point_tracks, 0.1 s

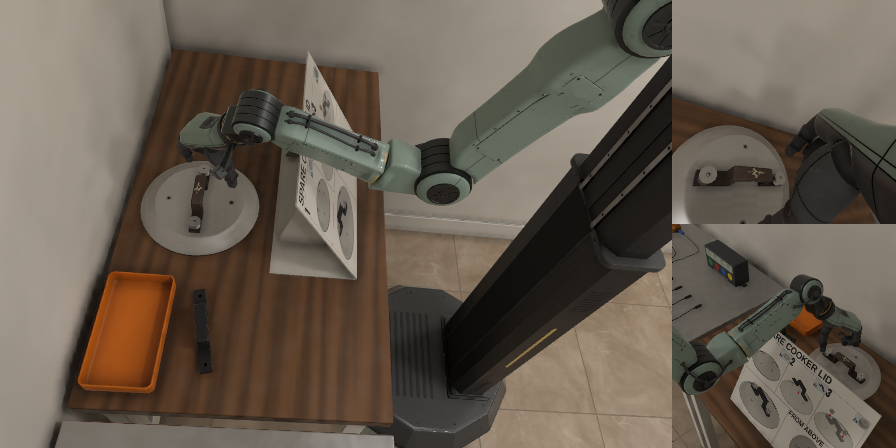R -261 -115 1059, -7 47 88, -85 -49 19, 62, tips 19 1 149, 20 111 150, 8 53 90, -14 48 80. Base. Camera 1862, 13 -54 -83
0: (199.5, 130.8, 0.954)
1: (224.7, 176.8, 1.051)
2: (193.0, 158.0, 1.067)
3: (0.019, 0.001, 0.149)
4: (0.020, 0.111, 0.150)
5: (0.008, 0.053, 0.090)
6: (-0.014, 0.048, 0.080)
base: (0.000, 0.000, 0.000)

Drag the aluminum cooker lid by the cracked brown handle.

0: (194.2, 130.3, 0.957)
1: (217.1, 180.1, 1.048)
2: (193.3, 155.6, 1.075)
3: (0.019, 0.000, 0.149)
6: (-0.014, 0.049, 0.080)
